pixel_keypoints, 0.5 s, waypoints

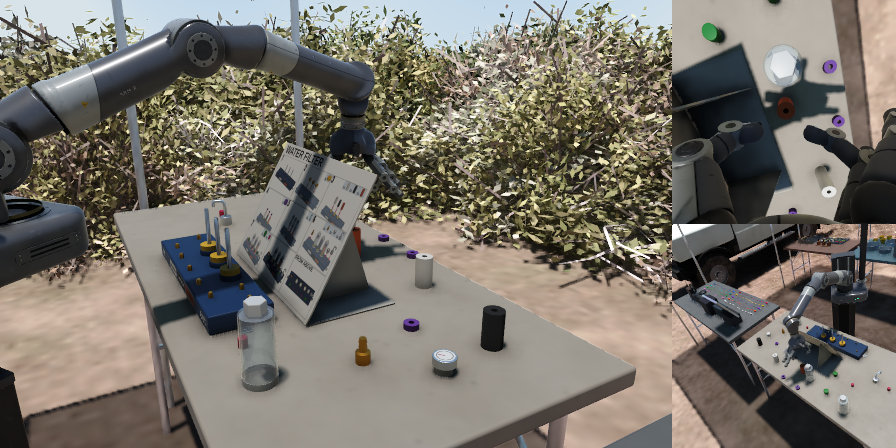R 39 -78 1364, -1 90 44, 99 -5 12, 49, tips 0 -37 158, 30 125 157, 0 35 161, -30 118 163. Base. Camera 518, -2 -95 -31

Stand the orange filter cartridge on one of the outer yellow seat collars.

R517456528503520528529518527t500501499i500499501m500500500r500506494 B500500500
